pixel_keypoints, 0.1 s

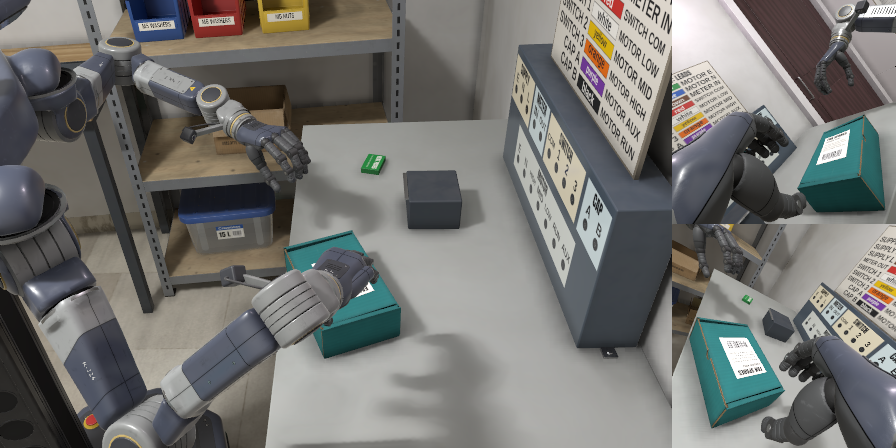R 2 108 912, 11 53 84, 39 -80 45, 60, tips 15 9 124, 21 84 126, 4 84 125, -12 84 122, -27 87 110. L -100 -83 1174, 50 87 6, -50 22 84, 60, tips 15 -9 124, 21 -84 125, 4 -85 125, -13 -85 122, -27 -87 109. Base. Camera 1614, -4 -79 -61

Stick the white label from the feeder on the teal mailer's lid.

done
